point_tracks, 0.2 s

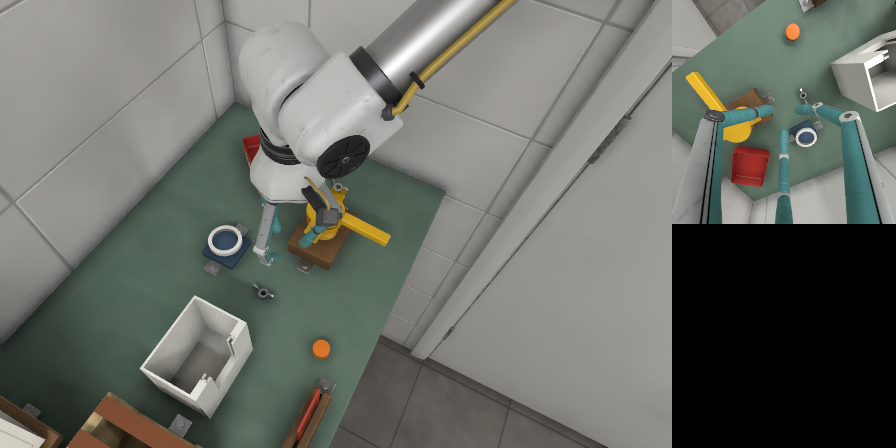R -72 25 648, -11 53 84, -99 -1 -13, 38, tips 0 -25 199, 22 13 200, -22 13 199. Base. Camera 674, 8 -55 -83
0: (286.4, 190.5, 0.547)
1: (305.1, 240.2, 0.652)
2: (264.1, 240.1, 0.644)
3: (0.000, -0.025, 0.199)
4: (0.022, 0.013, 0.200)
5: (-0.022, 0.013, 0.199)
base: (0.000, 0.000, 0.000)

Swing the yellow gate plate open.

0: (316.5, 173.6, 0.568)
1: (328.2, 223.3, 0.674)
2: (288.7, 222.6, 0.666)
5: (-0.023, 0.013, 0.199)
